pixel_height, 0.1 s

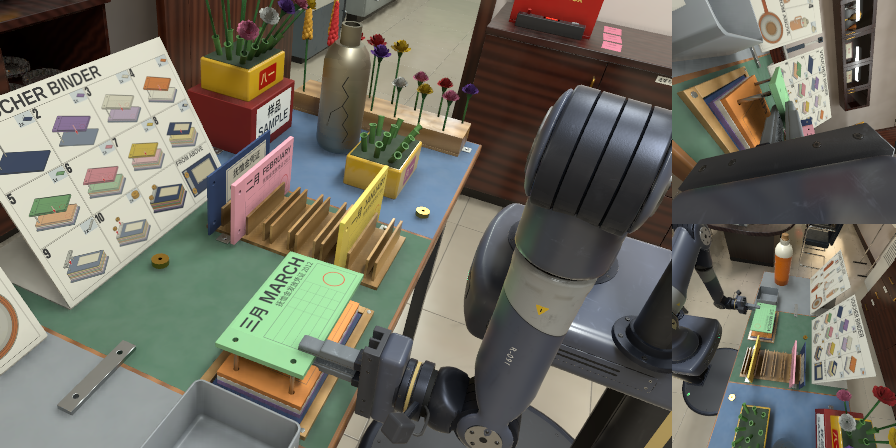R 28 536 481, -92 5 38, -4 -100 2, 7. Base. Camera 621, 7 58 81, 99 -11 0

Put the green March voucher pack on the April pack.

R309350083500500500493
